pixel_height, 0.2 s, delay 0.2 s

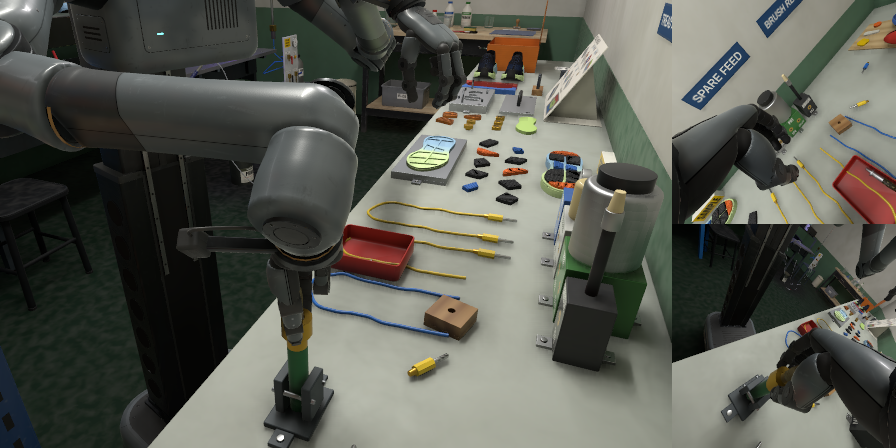R -45 345 438, 1 100 -2, -5 2 100, 26, tips 17 25 123, 25 68 124, 6 68 124, -14 43 56. L 149 182 812, 0 100 0, -76 0 65, 34, tips 17 -22 123, 26 -72 124, 6 -72 124, -13 -40 67. Base. Camera 487, 0 46 89, 100 0 0

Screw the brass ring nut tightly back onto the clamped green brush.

R294320138500500500485t504533488i499482494m500484493r500500500 L426095305500500500501t500500500i500500500m500500500r500500500 B500500500
